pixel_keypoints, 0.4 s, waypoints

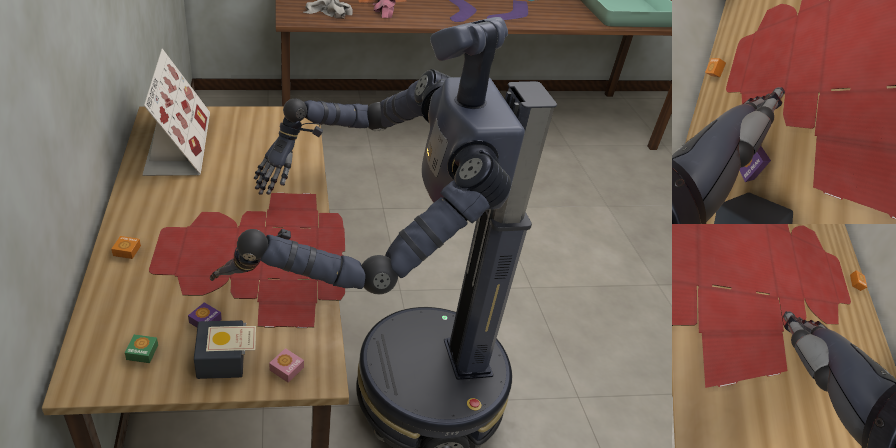R -161 -148 2130, 8 66 74, -60 63 -50, 29, tips 55 104 74, 26 141 100, 4 153 102, -17 145 98, -40 123 85. L -230 177 1721, 9 87 49, 62 33 -71, 28, tips 55 -104 74, 26 -141 100, 5 -154 102, -18 -145 98, -40 -122 85. Base. Camera 2069, 4 -78 -62

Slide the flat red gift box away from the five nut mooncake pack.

R445403511456436512444451510t500500500i500503496m500500500r500500500l500500500 L406557515418621514407607517t500501501i500497496m500500500r500500500l500500500 B500500499
